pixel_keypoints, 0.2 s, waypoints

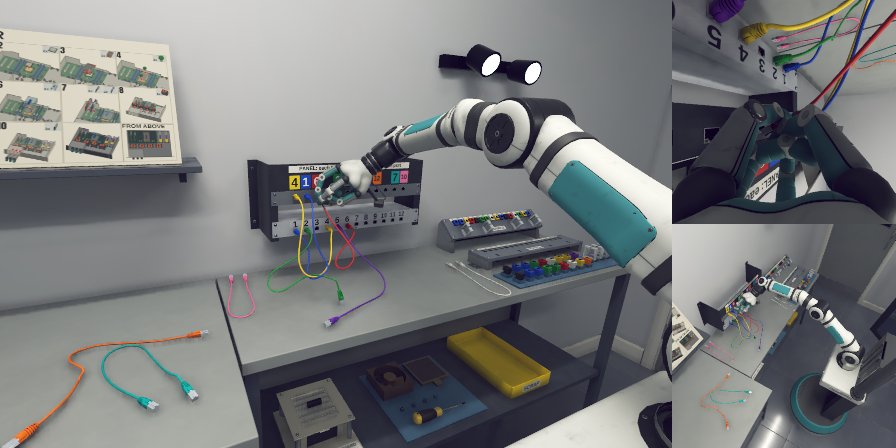R -36 -61 955, -79 58 19, -52 -46 -72, 5, tips 0 0 138, -14 5 114, 9 12 145, -4 15 139, 21 7 89. Base. Camera 1308, 2 -96 -27

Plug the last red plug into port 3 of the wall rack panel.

R521424499487467496484462502t500510492i496502494m497490495r502487493l499499504
